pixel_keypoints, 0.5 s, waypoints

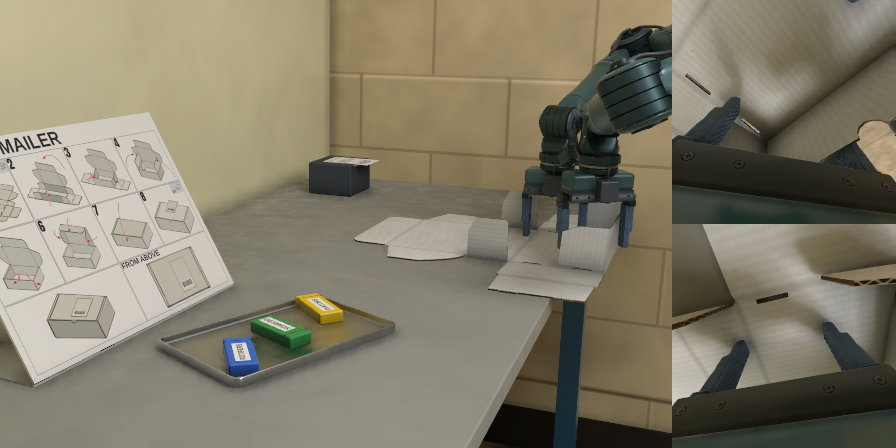R 412 15 1624, -1 97 24, 91 10 -40, 90. L 442 30 1468, 0 97 24, 99 -4 16, 100. Base. Camera 416, 0 -97 -24

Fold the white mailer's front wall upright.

R720427502686515502747524502 L757427503782526503721531502 B500500500
